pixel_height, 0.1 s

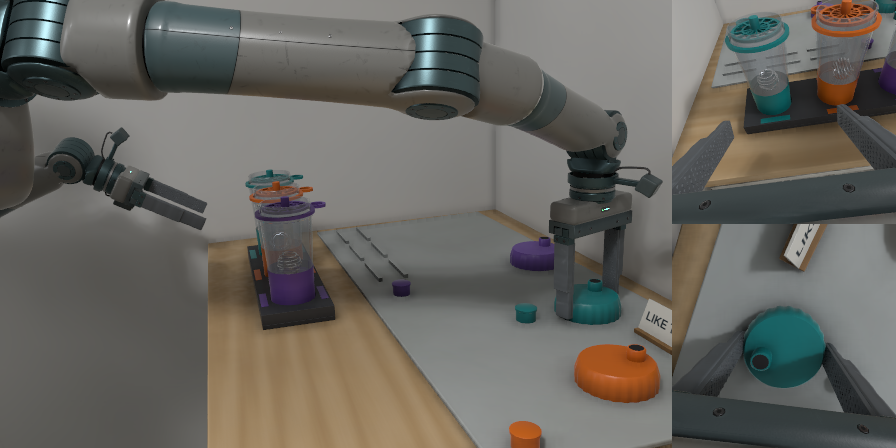R 364 401 920, 0 100 0, -86 0 -50, 94. L -296 295 1235, 85 50 16, 18 0 -98, 128. Base. Camera 427, -2 26 96, 100 7 0

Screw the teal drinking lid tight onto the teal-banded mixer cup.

R584292038500493500490 L198213131 B500500500
